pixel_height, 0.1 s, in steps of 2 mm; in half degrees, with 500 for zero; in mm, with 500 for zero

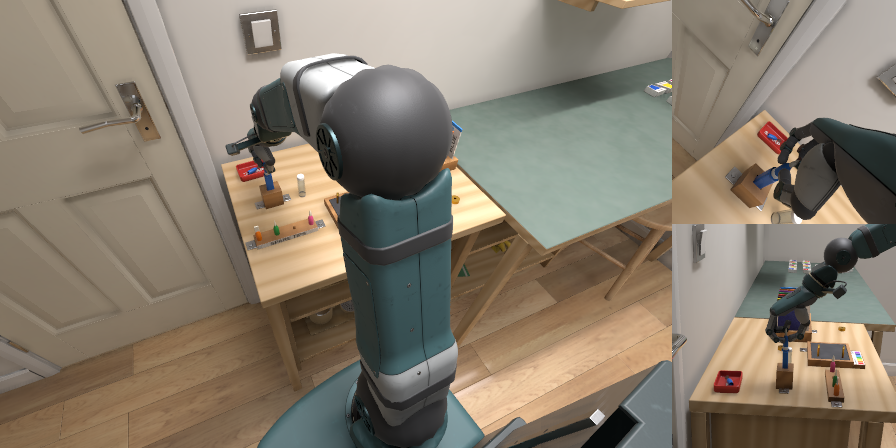R -166 494 606, 0 100 0, -43 0 91, 0, tips 13 37 106, 23 56 108, 6 44 71. Camera 1424, 0 75 66, 100 0 0

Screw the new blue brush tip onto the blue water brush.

R265168465500500500502t496497500i503503500m500500499
